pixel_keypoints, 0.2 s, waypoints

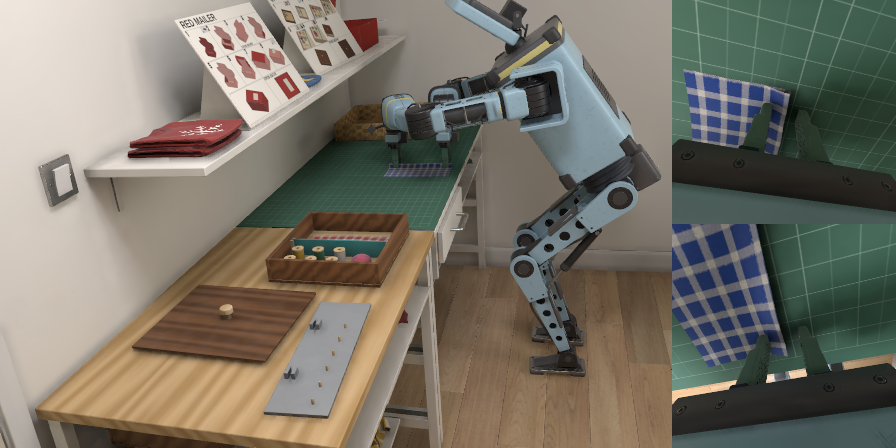R 393 -220 2409, 10 93 36, 31 -38 87, 34. L 223 -223 2466, 11 92 38, 31 -39 87, 29. Base. Camera 749, -11 -92 -37

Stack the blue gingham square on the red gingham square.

R607359500607410502610405498 L557361499561406498558411501 B500500500
